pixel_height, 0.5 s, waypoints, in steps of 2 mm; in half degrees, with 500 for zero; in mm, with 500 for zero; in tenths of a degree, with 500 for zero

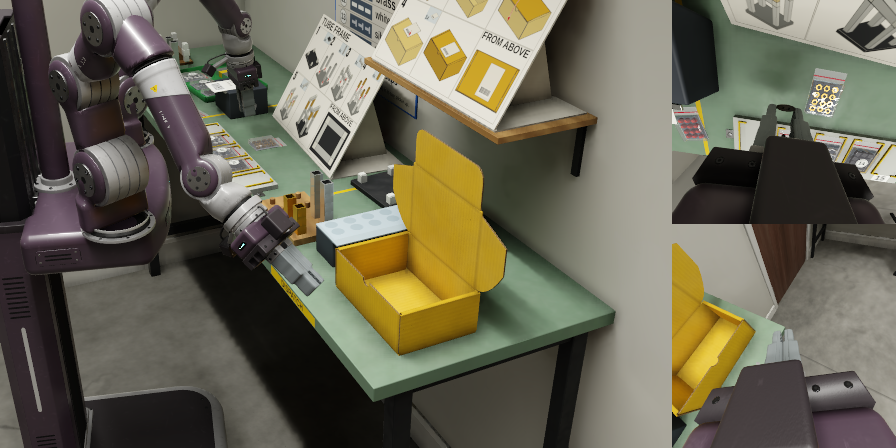R -36 693 1083, 70 60 -38, -48 1 -88, 4. L -221 783 2035, 7 99 9, 41 6 -91, 23. Base. Camera 1658, 0 48 88, 100 0 0

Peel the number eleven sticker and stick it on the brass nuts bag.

R310282483500500500503 L246116429489498508498 B500500500
